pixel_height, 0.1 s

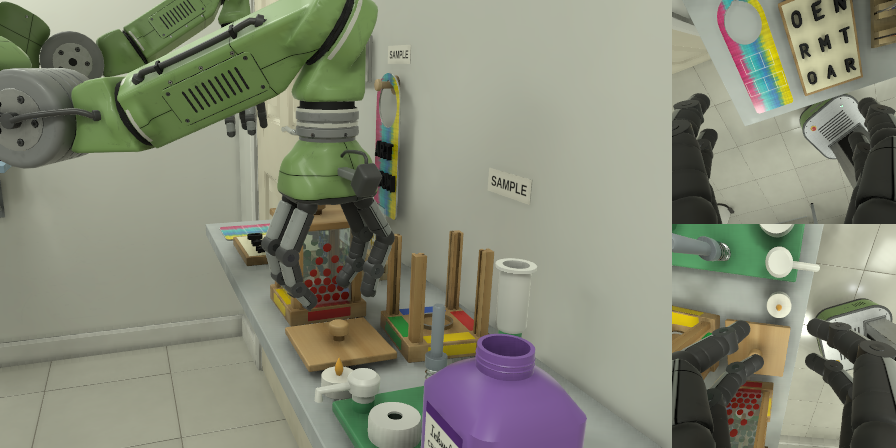R -7 217 588, 1 100 1, -89 1 -46, 50, tips 18 -37 147, 18 29 147, -18 29 147, -18 -29 147. L -165 114 1166, 10 99 -2, -3 -1 -100, 126, tips 18 74 147, 18 -74 147, -18 -74 147, -18 74 147. Camera 333, 0 25 97, 100 -1 0

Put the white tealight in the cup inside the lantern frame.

R337303098499512500490t500508500i500499500m500499500r500501500 L247125219
